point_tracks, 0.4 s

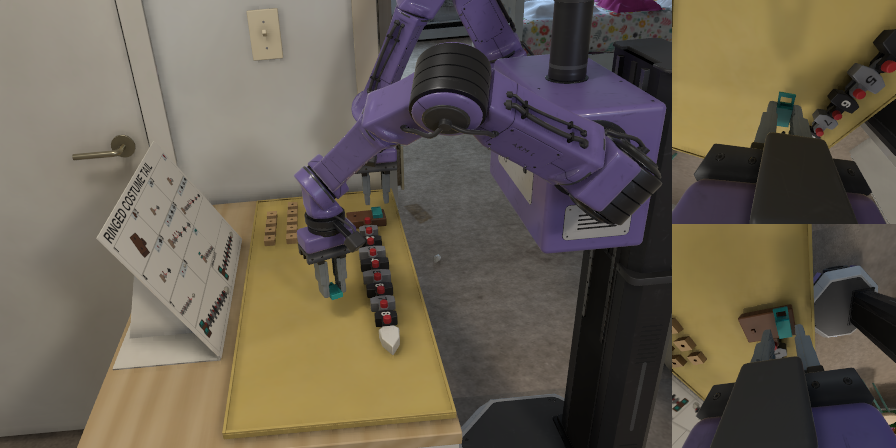R 93 -61 1443, 8 88 47, 100 -9 1, 31. L -7 113 1144, 8 88 47, 91 -26 32, 22. Base. Camera 1500, -8 -87 -48
0: (373.0, 147.6, 1.386)
1: (364.4, 197.3, 1.443)
2: (386.7, 195.2, 1.444)
10: (325.2, 227.7, 1.087)
11: (341.6, 281.9, 1.151)
12: (320.7, 288.5, 1.137)
base: (0.000, 0.000, 0.000)

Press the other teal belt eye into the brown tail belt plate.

0: (372.9, 147.7, 1.387)
1: (364.3, 197.5, 1.443)
2: (386.6, 195.4, 1.444)
10: (321.9, 194.1, 1.208)
11: (333.6, 245.6, 1.269)
12: (320.6, 249.5, 1.260)
